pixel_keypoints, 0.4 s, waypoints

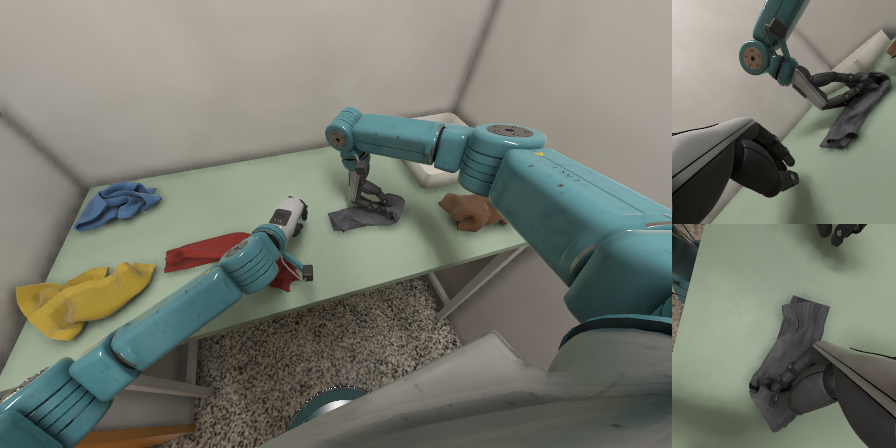R 127 -50 630, 84 45 32, -52 45 73, 0, tips 15 37 126, 22 52 126, 4 51 126. L -85 -6 584, 9 15 98, -16 98 -13, 8, tips 15 -35 124, 21 -58 125, 4 -58 125. Base. Head -22 52. Camera 1304, 0 -61 -79

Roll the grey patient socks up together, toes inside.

R508437501548466499544472499t501514496i499493497m500496498 L449480500463501501465488499t500500500i500500500m500500499 B500500500 E501500
